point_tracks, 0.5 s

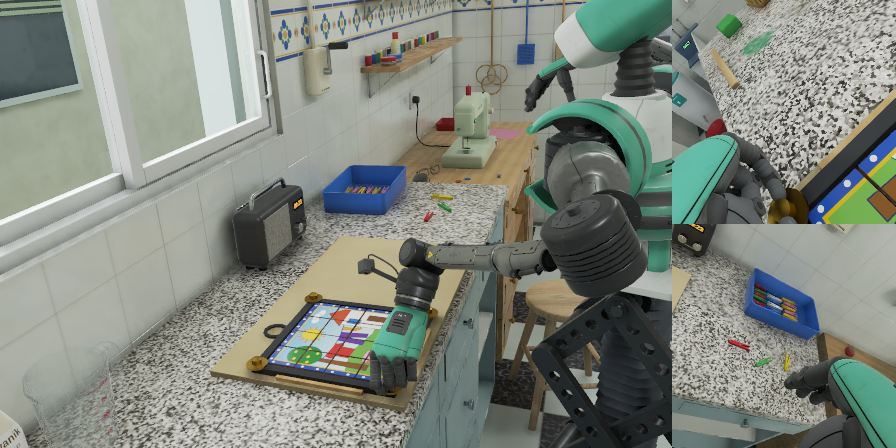R 529 -284 1480, 8 93 36, -73 -19 66, 96, tips 15 -12 123, 21 106 124, 4 106 125, -13 107 122, -28 104 102. L 92 270 992, 8 93 35, 53 -34 77, 6, tips 18 -31 107, 18 -60 108, 7 -44 66, -10 -42 59, -21 -41 53. Base. Camera 638, -8 -93 -36
0: (552.7, 57.2, 1.437)
1: (573.9, 109.0, 1.442)
2: (528.2, 106.0, 1.518)
3: (0.015, -0.012, 0.123)
4: (0.021, 0.106, 0.124)
5: (0.004, 0.106, 0.125)
6: (-0.013, 0.107, 0.122)
7: (-0.028, 0.104, 0.102)
10: (387.0, 323.6, 0.949)
11: (394.3, 383.0, 1.002)
12: (387.0, 391.6, 0.982)
13: (0.018, -0.031, 0.107)
14: (0.018, -0.060, 0.108)
15: (0.007, -0.044, 0.066)
16: (-0.010, -0.042, 0.059)
17: (-0.021, -0.041, 0.053)
base: (0.000, 0.000, 0.000)

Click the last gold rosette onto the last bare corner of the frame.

0: (552.7, 57.2, 1.437)
1: (573.9, 109.0, 1.442)
2: (528.2, 106.0, 1.519)
10: (387.3, 327.7, 0.952)
11: (393.8, 387.7, 1.002)
12: (388.2, 394.5, 0.987)
13: (0.018, -0.036, 0.105)
14: (0.019, -0.055, 0.105)
15: (0.007, -0.044, 0.065)
16: (-0.011, -0.042, 0.058)
17: (-0.022, -0.041, 0.052)
base: (0.000, 0.000, -0.001)
